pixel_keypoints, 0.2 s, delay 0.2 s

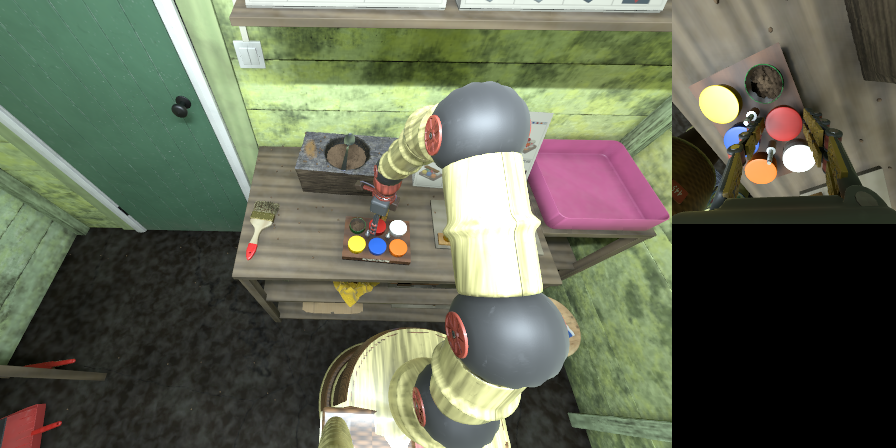R 143 -2 994, 0 50 86, 44 -78 45, 64. Base. Head 2 60. Camera 1718, 0 -50 -86

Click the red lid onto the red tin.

R546462472535508472546476478 B500500500
